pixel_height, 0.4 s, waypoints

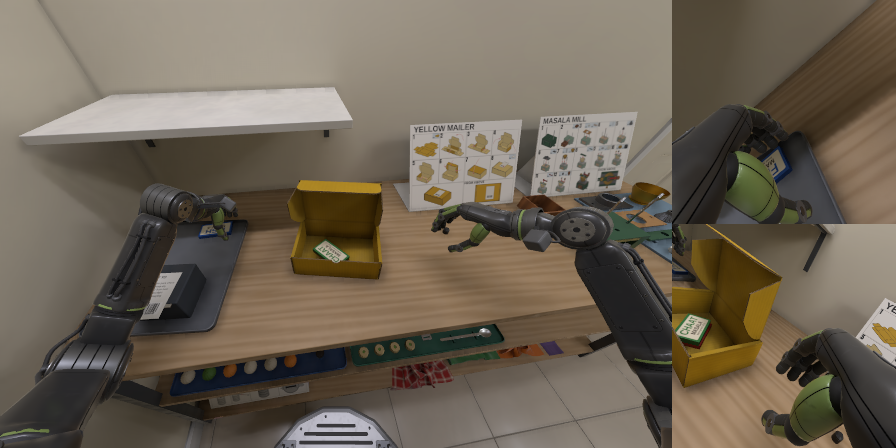R 262 391 371, -39 91 16, -47 -34 82, 42, tips 15 18 124, 22 75 125, 4 76 125, -12 75 122, -27 78 109. L -310 444 473, 1 99 14, 4 14 -99, 70, tips 15 -4 124, 21 -90 126, 4 -89 125, -12 -90 122, -27 -92 108. Base. Head 0 43. Camera 542, 0 68 73, 100 0 0

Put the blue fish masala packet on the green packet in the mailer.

R444236151500500500501t500501500i500500500m500500500r500500500l499500500 L209219067484481498501t500501500i500500500m500500500r500500500l500500500 B500500500
